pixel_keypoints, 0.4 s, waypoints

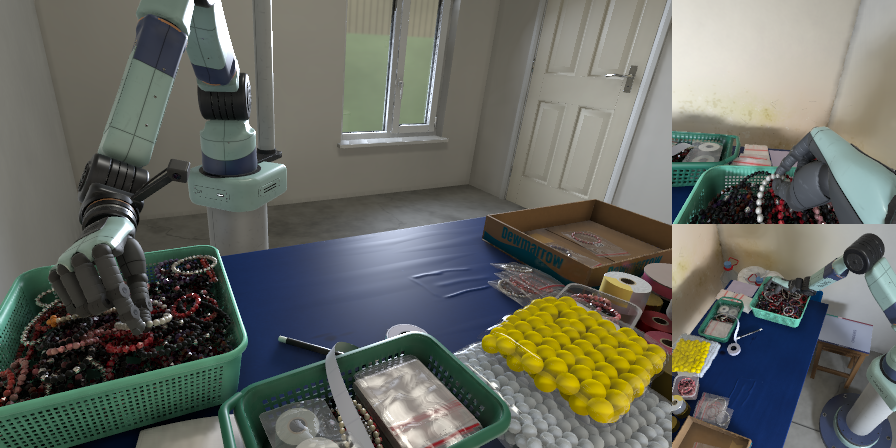R -213 104 433, 46 88 -14, -6 -13 -99, 0, tips 15 37 124, 17 54 126, 6 44 69, -10 40 61, -21 40 55. Camera 377, 4 -92 -39

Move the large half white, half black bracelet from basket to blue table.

R251413470299560471288559470t502510497i502489496m500501494r499502495l500501496
